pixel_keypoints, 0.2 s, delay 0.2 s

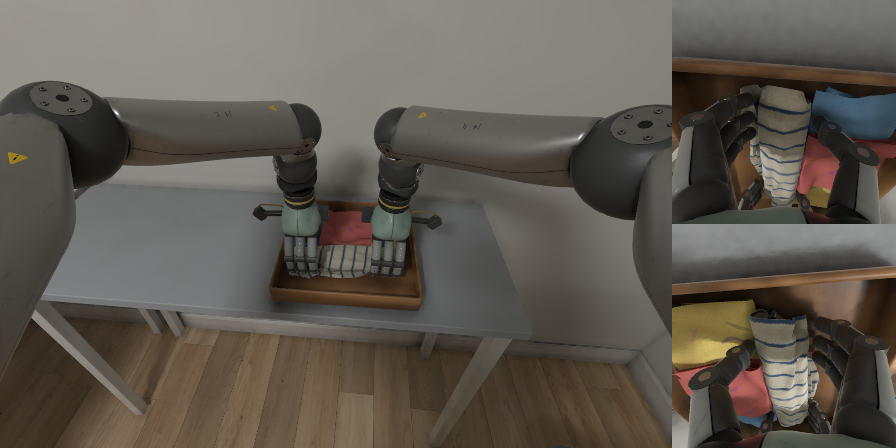R 105 72 719, -3 75 67, -8 66 -74, 66, tips 0 -43 145, 23 41 146, 0 41 147, -23 41 147. L -65 64 729, 3 75 67, 9 -67 74, 67, tips 0 43 145, 23 -42 147, 0 -42 147, -23 -41 147. Base. Camera 554, 0 -76 -66

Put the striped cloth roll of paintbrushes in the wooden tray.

R554482506546526499547564511t500505500i500493500m500494500r500494500 L466476504473521498468557510t500494500i500506500m500506500r500506500 B500500500
